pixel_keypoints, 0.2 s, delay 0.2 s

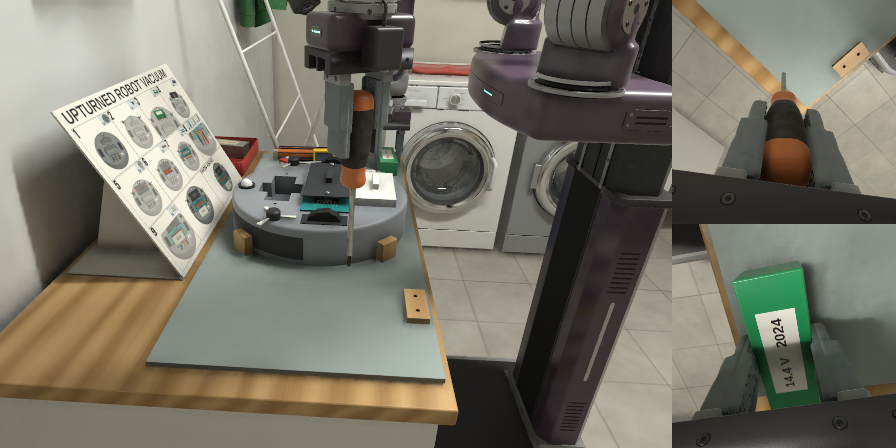R 129 -173 1209, -3 89 46, -100 -3 -1, 43. L 20 -86 497, -3 89 46, 85 -22 48, 30. Base. Camera 436, 3 -89 -46

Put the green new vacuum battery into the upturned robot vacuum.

R554323497560394497539393498 L524188500534371495502379504 B500500500
